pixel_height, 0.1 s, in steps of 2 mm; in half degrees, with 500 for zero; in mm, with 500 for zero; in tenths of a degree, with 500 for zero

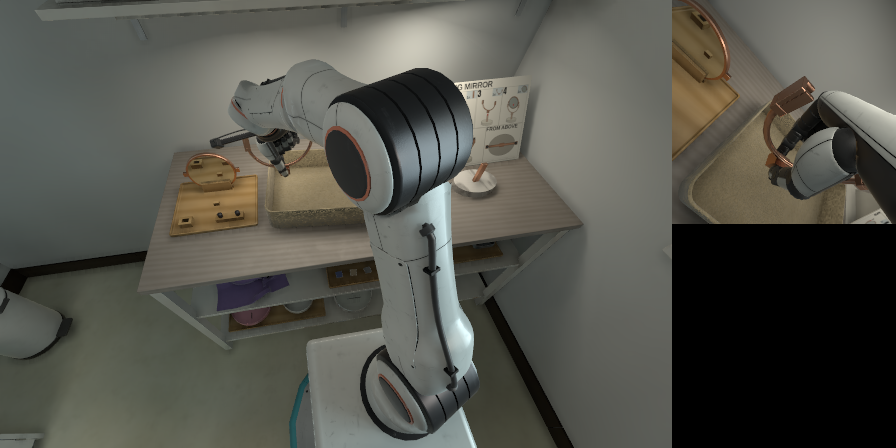R -159 570 639, 21 98 0, -23 5 97, 6, tips 21 45 176, 23 82 178, 9 64 89, -14 60 80, -31 59 72. Base. Camera 1526, 0 80 60, 100 0 0

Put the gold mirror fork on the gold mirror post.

R299162482497499500494t502517495i503484494m500500500r499500501l501500500 B500500500
